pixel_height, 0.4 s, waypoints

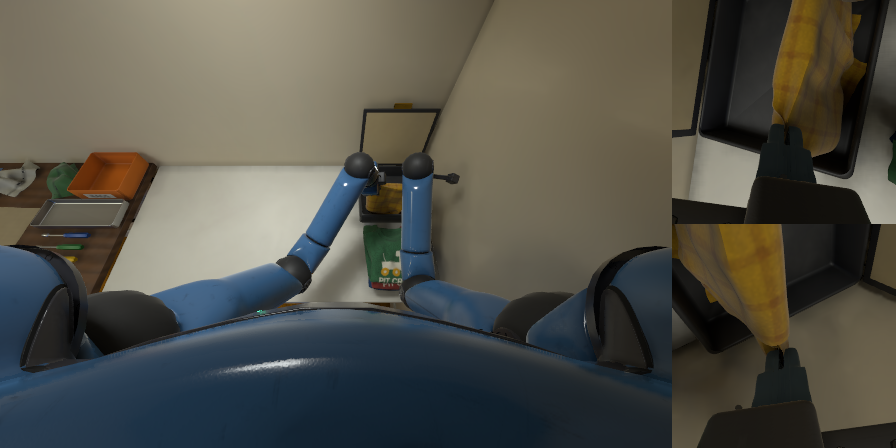R 300 631 470, 41 84 36, 0 -40 92, 2. L 139 631 469, 35 86 37, 0 40 -92, 2. Base. Head 0 63. Camera 796, 0 89 45, 100 0 0

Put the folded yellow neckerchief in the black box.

R411180088497500500499 L371180089496499504498 B500500500
